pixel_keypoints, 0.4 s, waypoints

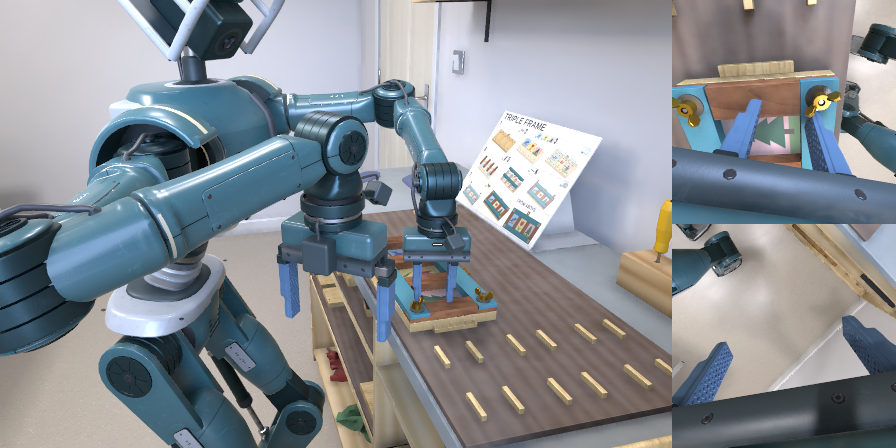R 0 110 599, 3 93 37, 89 15 -43, 110. L 174 124 903, 3 93 36, -100 0 8, 45. Base. Camera 515, -2 -93 -36

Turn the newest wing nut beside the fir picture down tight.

R496496500 L606521462584617463620617464 B500500500
